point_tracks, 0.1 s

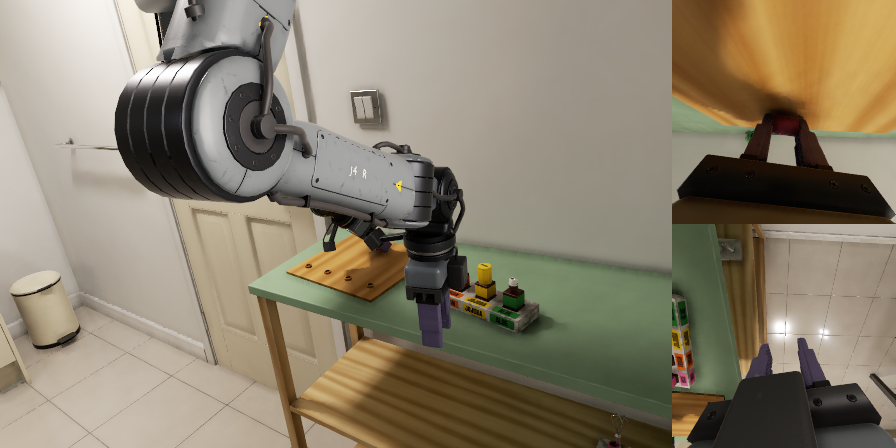R 147 152 712, 14 92 36, -41 38 -82, 38. L 115 49 1252, 67 52 52, -45 -26 85, 33. Base. Camera 538, -14 -92 -36
0: (429.6, 253.4, 0.669)
1: (440.4, 316.8, 0.736)
2: (430.6, 339.2, 0.687)
10: (348.9, 217.4, 1.190)
11: (374.3, 239.2, 1.275)
12: (385.3, 245.4, 1.230)
base: (0.000, 0.000, 0.000)

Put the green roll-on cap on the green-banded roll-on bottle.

0: (429.5, 253.4, 0.669)
1: (440.3, 316.8, 0.736)
2: (430.4, 339.2, 0.688)
10: (348.8, 217.3, 1.190)
11: (373.0, 238.4, 1.280)
12: (386.5, 246.0, 1.225)
